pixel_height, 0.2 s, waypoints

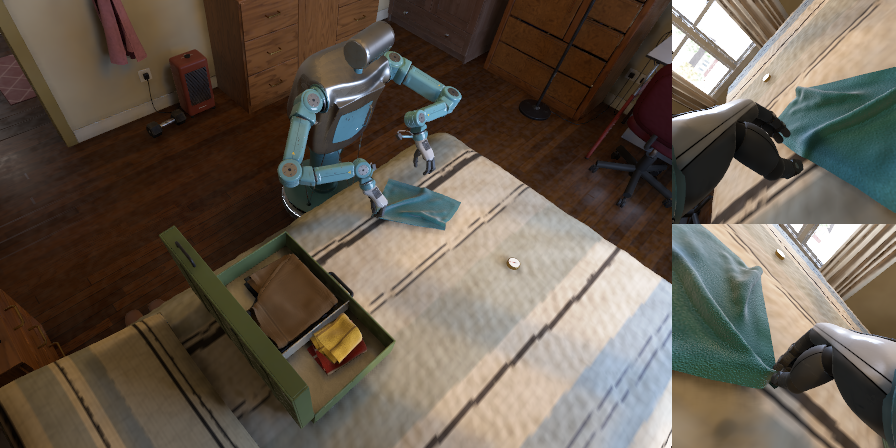R 272 1367 1132, 0 100 0, 72 0 -70, 1, tips 14 37 124, 20 53 126, 4 52 125. L 467 1283 1323, 0 100 0, -67 0 75, 40, tips 15 -20 124, 21 -75 125, 4 -75 125. Base. Camera 1409, 6 79 61, 100 -7 0

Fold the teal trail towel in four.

R375211041500500500499t503520492i500486494m500493497 L416168116499495500501t500500500i500500500m500500500 B500500500
